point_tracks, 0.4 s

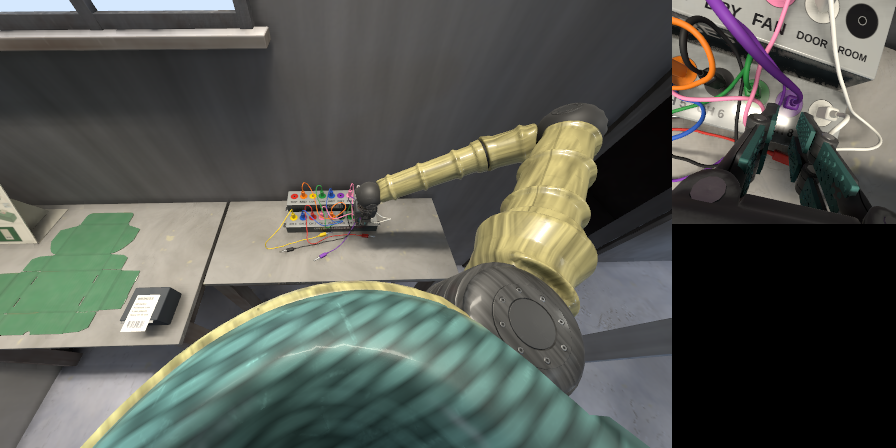R 109 -22 950, 0 31 95, 100 -3 1, 23. Base. Head -30 54. Camera 836, 0 -58 -81
0: (364.1, 207.2, 0.836)
1: (355.6, 217.9, 0.950)
2: (365.7, 217.6, 0.951)
base: (0.000, 0.000, 0.000)
head: (-0.532, 0.950)

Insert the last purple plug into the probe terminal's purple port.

0: (365.8, 211.3, 0.798)
1: (356.8, 221.9, 0.912)
2: (367.4, 221.6, 0.912)
head: (-0.529, 0.948)
